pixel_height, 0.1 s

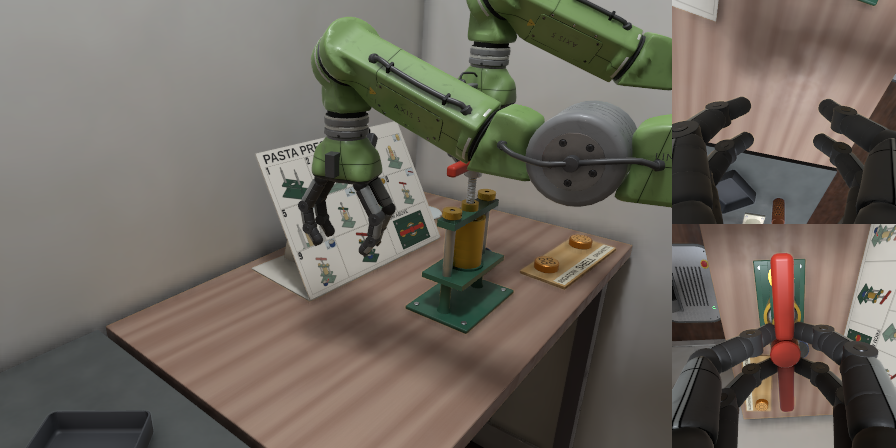R 230 249 871, -4 100 1, -74 -4 67, 10, tips 18 -12 145, 18 14 146, -18 14 146, -18 -12 145. L 14 322 721, 0 100 0, 88 0 -47, 60, tips 19 38 146, 18 -38 147, -18 -37 146, -18 37 146. Base. Camera 522, 0 39 92, 100 0 0

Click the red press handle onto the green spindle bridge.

R474158272500500500502t500499500i500501500m500501500r500499500 L345236199500500500501t500500500i500500500m500500500r500501500 B500500500
